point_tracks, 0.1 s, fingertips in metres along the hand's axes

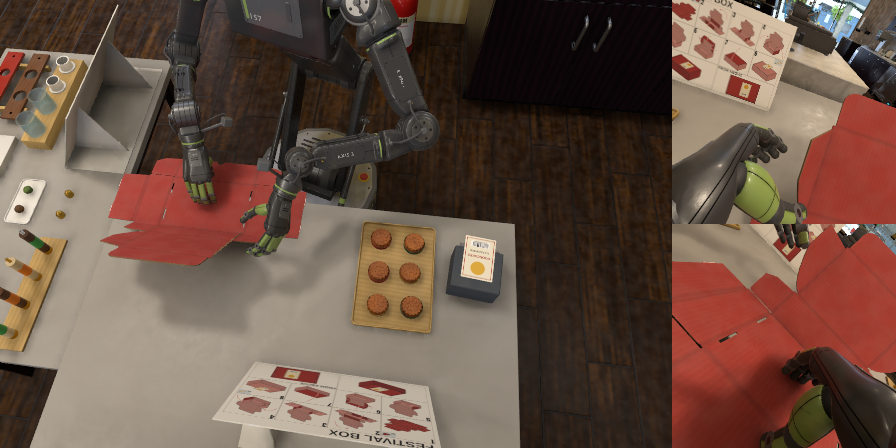R -357 -108 1418, 4 47 88, 12 87 -47, 77, tips 14 0 124, 21 93 125, 4 92 124, -12 93 122, -28 94 107. L -216 27 1209, -76 41 49, -27 -90 33, 68, tips 15 -5 125, 21 -88 125, 4 -88 125, -13 -89 122, -28 -90 109. Base. Camera 2011, -4 -43 -90
0: (198.9, 161.5, 1.312)
1: (210.8, 171.7, 1.441)
2: (210.8, 200.0, 1.395)
3 thumb: (0.014, 0.000, 0.124)
4 index: (0.021, 0.093, 0.125)
5 middle: (0.004, 0.092, 0.124)
6 ring: (-0.012, 0.093, 0.122)
7 little: (-0.028, 0.094, 0.107)
10: (281.8, 213.2, 1.150)
11: (243.3, 217.8, 1.224)
12: (250.9, 250.4, 1.195)
13 thumb: (0.015, -0.005, 0.125)
14 index: (0.021, -0.088, 0.125)
15 middle: (0.004, -0.088, 0.125)
16 ring: (-0.013, -0.089, 0.122)
17 little: (-0.028, -0.090, 0.109)
base: (0.000, 0.000, 0.000)

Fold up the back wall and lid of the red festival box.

0: (200.6, 164.9, 1.328)
1: (212.3, 172.7, 1.457)
2: (212.8, 201.2, 1.416)
3 thumb: (0.015, 0.002, 0.124)
4 index: (0.021, 0.092, 0.125)
5 middle: (0.004, 0.092, 0.126)
6 ring: (-0.012, 0.094, 0.122)
10: (285.2, 207.3, 1.141)
11: (252.6, 213.4, 1.231)
12: (259.0, 246.1, 1.197)
14 index: (0.021, -0.089, 0.125)
15 middle: (0.004, -0.089, 0.125)
17 little: (-0.028, -0.092, 0.108)
base: (0.000, 0.000, -0.001)
